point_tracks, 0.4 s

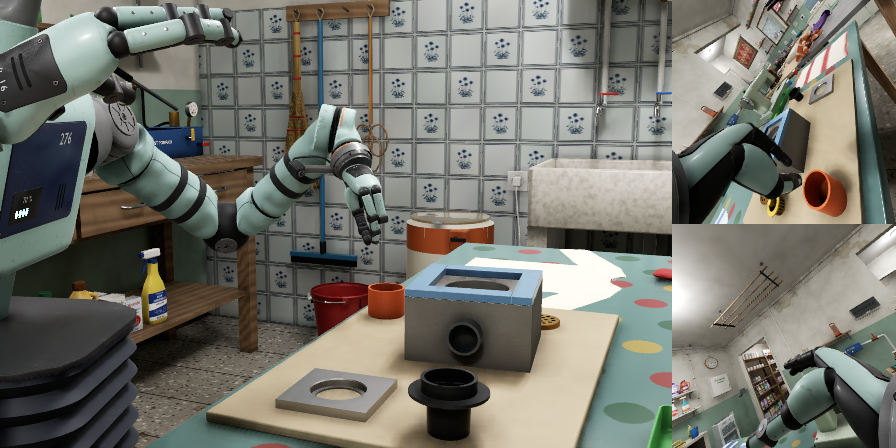R -108 -105 498, 56 -10 82, 76 -34 -55, 81, tips 13 -10 103, 18 89 104, 3 90 105. L 51 19 1130, 17 98 -1, -35 7 93, 5, tips 13 -26 104, 13 -52 105, 5 -37 62. Camera 326, -1 -99 -16
0: (-2.8, 44.2, 0.399)
1: (120.7, 94.6, 0.526)
2: (219.9, 22.8, 0.470)
3: (0.013, -0.010, 0.103)
4: (0.018, 0.089, 0.104)
5: (0.003, 0.090, 0.105)
10: (355.8, 155.7, 1.131)
11: (366.6, 236.5, 1.141)
12: (373.5, 235.5, 1.118)
13: (0.013, -0.026, 0.104)
14: (0.013, -0.052, 0.105)
15: (0.005, -0.037, 0.062)

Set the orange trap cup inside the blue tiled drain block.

0: (-2.2, 43.5, 0.399)
1: (121.0, 94.0, 0.526)
2: (220.2, 22.2, 0.470)
10: (353.8, 180.0, 1.111)
11: (378.6, 255.6, 1.142)
12: (383.4, 257.7, 1.117)
